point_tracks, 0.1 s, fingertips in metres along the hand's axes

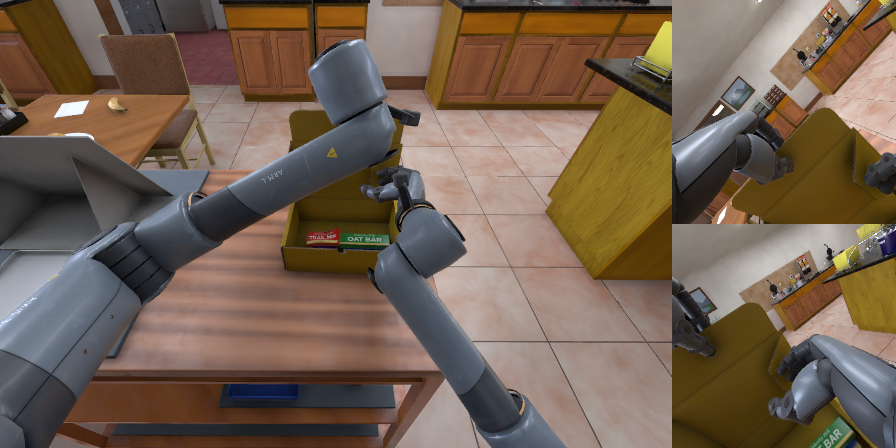R 78 -80 600, -65 -21 73, 72 -49 49, 35, tips 17 21 123, 26 71 124, 6 72 125, -15 73 121. L 26 -190 564, -10 33 94, -16 92 -35, 0, tips 17 -41 123, 24 -55 124, 6 -54 124, -13 -54 120. Base. Head 0 45. Camera 1399, 0 -71 -71
0: (427.3, 190.4, 0.513)
1: (365.2, 188.2, 0.587)
2: (383.4, 176.6, 0.614)
3 thumb: (0.017, 0.021, 0.123)
4 index: (0.026, 0.071, 0.124)
5 middle: (0.006, 0.072, 0.125)
6 ring: (-0.015, 0.073, 0.121)
10: (360.5, 67.7, 0.451)
11: (348.3, 124.7, 0.560)
12: (349.8, 116.0, 0.567)
13 thumb: (0.017, -0.041, 0.123)
14 index: (0.024, -0.055, 0.124)
15 middle: (0.006, -0.054, 0.124)
16 ring: (-0.013, -0.054, 0.120)
base: (0.000, 0.000, 0.000)
head: (0.000, 0.785)

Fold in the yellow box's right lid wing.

0: (454.7, 195.1, 0.497)
1: (385.8, 197.9, 0.568)
2: (402.2, 184.2, 0.598)
3 thumb: (0.017, 0.020, 0.123)
4 index: (0.026, 0.075, 0.124)
10: (361.8, 68.5, 0.452)
11: (349.3, 125.4, 0.561)
12: (350.8, 116.5, 0.568)
13 thumb: (0.023, -0.073, 0.107)
14 index: (0.023, -0.037, 0.116)
15 middle: (0.006, -0.044, 0.119)
16 ring: (-0.013, -0.051, 0.118)
